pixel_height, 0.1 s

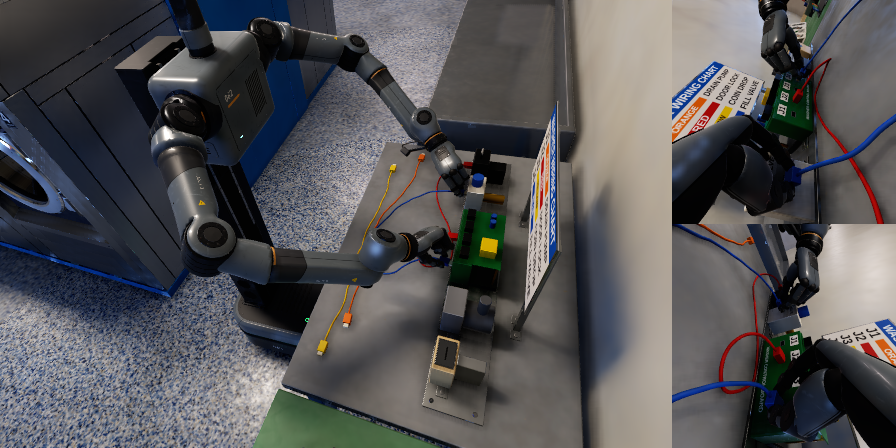R 170 783 556, 57 81 -16, 55 -23 80, 4, tips 20 32 123, 25 59 125, 6 45 64, -14 43 57. L 260 783 794, 52 82 -25, -2 31 95, 1, tips 13 -35 123, 25 -60 125, 6 -45 64, -13 -42 57. Camera 844, -9 74 66, 99 13 0

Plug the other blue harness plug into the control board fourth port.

R444259059500501500496t502521493i498478490m500500500r500500500 L460189059500500500499t506480493i498521491m500500500r500501500
